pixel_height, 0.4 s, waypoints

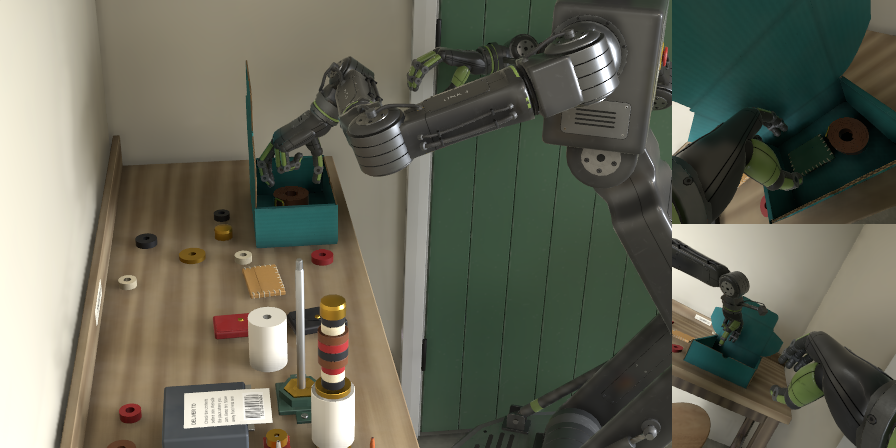R 180 741 2054, -65 70 -29, -71 -70 -8, 36, tips 15 21 124, 21 73 125, 4 72 125, -12 73 122, -27 75 109. L -79 828 1836, -1 100 1, 100 1 9, 70, tips 15 -4 124, 24 -89 125, 7 -89 125, -10 -40 66, -22 -39 59. Base. Camera 933, 0 45 89, 100 0 0

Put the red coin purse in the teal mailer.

R424092192500500500499t500500500i500500500m500499500r500500500l500500500 L313180124513528504501t500500500i500500500m500500500r500500500l500500500 B500500500
